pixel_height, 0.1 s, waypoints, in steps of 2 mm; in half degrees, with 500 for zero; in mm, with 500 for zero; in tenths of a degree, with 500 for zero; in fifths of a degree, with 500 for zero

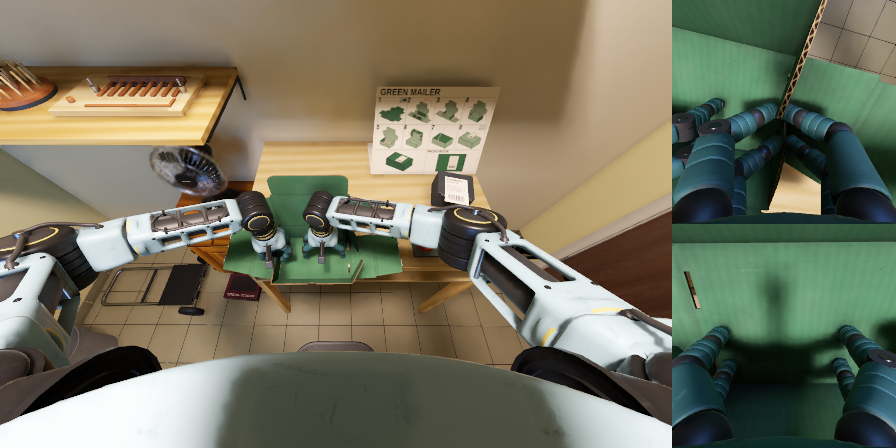R -37 647 307, 0 100 0, -100 0 -1, 100, tips 19 -58 131, 19 58 131, -19 58 131, -19 -58 131. L -175 615 280, 0 100 0, -98 0 -22, 0, tips 18 2 128, 19 -12 129, -19 -7 129, -19 7 129. Base. Head 0 58. Camera 1522, 0 85 53, 100 0 0

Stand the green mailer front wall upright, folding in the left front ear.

R324251433500500500484t500505501i500494501m500494501r500507501 L278253450502505500500t500480486i500513495m500509496r500491496 B499500500 E500499
